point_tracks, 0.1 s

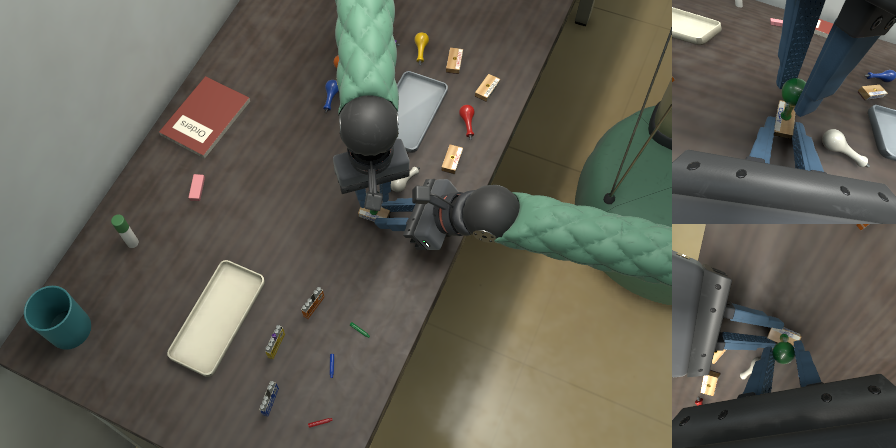R 62 -46 1346, 7 46 88, -96 26 -6, 27. L 87 -15 1383, -73 0 68, 37 -83 41, 24. Camera 2022, -8 -46 -88
0: (369.9, 157.0, 1.240)
1: (385.7, 191.9, 1.347)
2: (358.6, 199.1, 1.344)
10: (443.7, 213.2, 1.301)
11: (390.2, 203.3, 1.392)
12: (381.3, 224.7, 1.374)

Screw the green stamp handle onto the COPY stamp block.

0: (369.9, 157.3, 1.240)
1: (390.1, 191.0, 1.347)
2: (354.3, 200.6, 1.344)
10: (443.5, 213.2, 1.301)
11: (387.7, 208.8, 1.387)
12: (383.4, 219.0, 1.378)
